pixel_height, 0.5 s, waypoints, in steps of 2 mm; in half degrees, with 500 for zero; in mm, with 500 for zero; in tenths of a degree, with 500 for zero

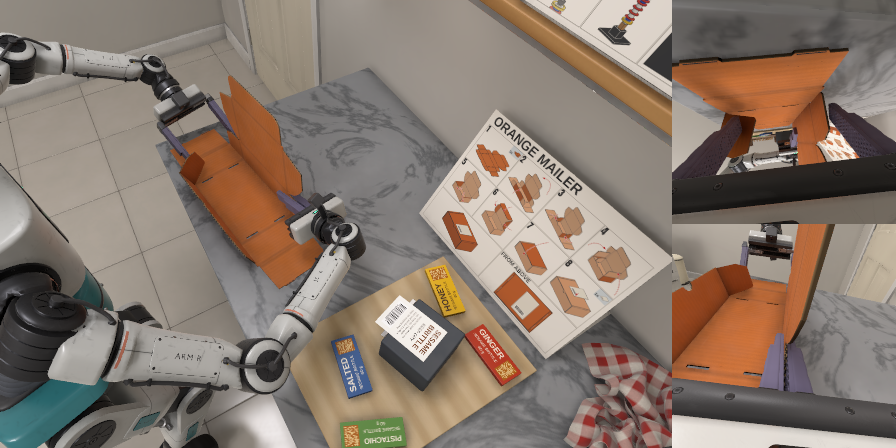R -127 851 679, -58 34 74, 78 0 62, 3. L -324 858 842, 62 50 -61, 70 0 71, 128. Base. Camera 1694, 0 82 57, 100 0 0

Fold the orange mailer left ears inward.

R283194421500500499497 L212149418499509500460 B500500500
